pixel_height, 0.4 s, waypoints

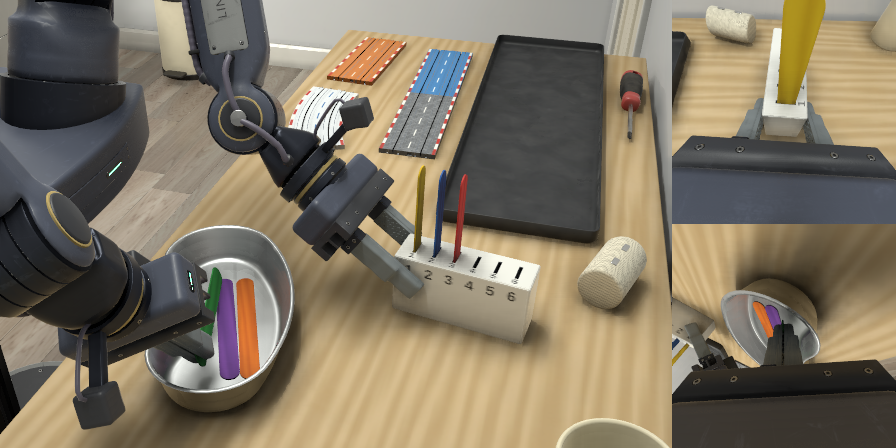R -125 462 517, 35 80 48, -91 42 -4, 0. L 79 453 621, 75 56 -35, -42 0 -91, 44. Camera 494, 0 54 84, 100 0 0

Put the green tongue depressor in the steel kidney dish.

R195349028500500500512 L417268041500500500490
